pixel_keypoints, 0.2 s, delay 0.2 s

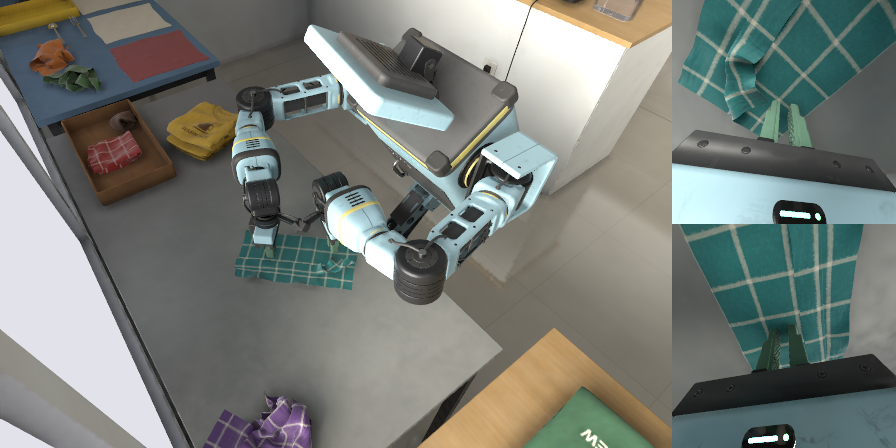R -172 70 1175, -2 66 75, -9 75 -66, 13. L -8 58 1184, 2 67 75, -36 -69 63, 13. Base. Camera 954, 0 -65 -76

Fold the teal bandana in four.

R430494502 L495486502 B500500500
